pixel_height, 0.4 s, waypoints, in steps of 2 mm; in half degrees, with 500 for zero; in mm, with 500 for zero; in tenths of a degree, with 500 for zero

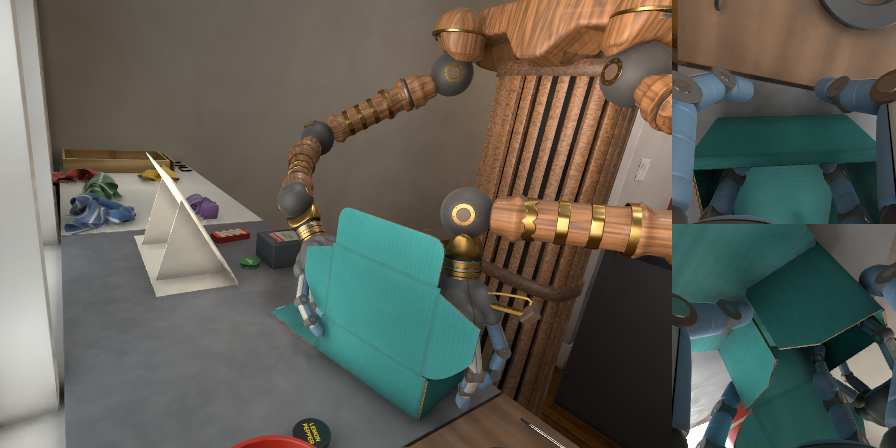R 71 408 700, 49 69 -53, 47 -72 -51, 93, tips 0 -53 179, 95 3 179, 0 60 179, -79 1 179. L 245 416 545, 7 98 -16, 2 -17 -99, 90, tips 0 52 179, 51 0 179, 0 -58 179, -54 5 178. Base. Camera 1323, 3 29 96, 99 -11 0

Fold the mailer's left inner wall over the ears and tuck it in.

R346316457500500500507t500493499i499499500m500500500r505494499 L451375457495500512498t500501500i501500500m500503500r500496501 B500500500
